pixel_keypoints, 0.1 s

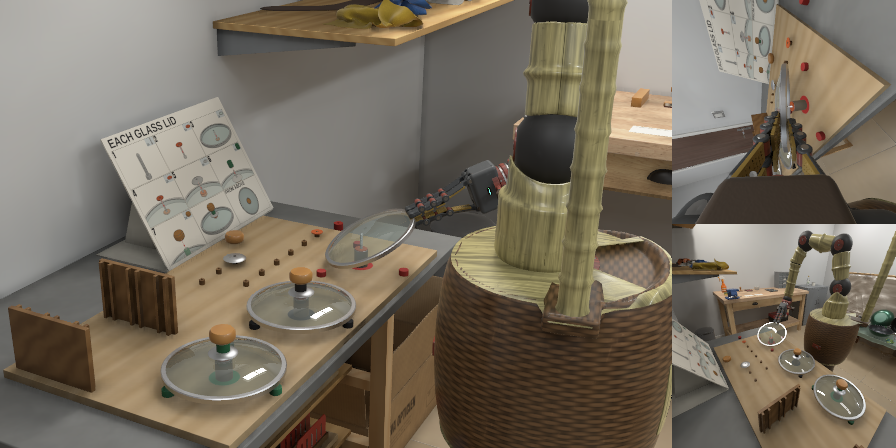R 167 -18 1829, -92 38 2, 36 85 39, 11. Base. Camera 772, 1 -93 -37

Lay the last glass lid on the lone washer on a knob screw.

R638484510581495507582508504 B500500500
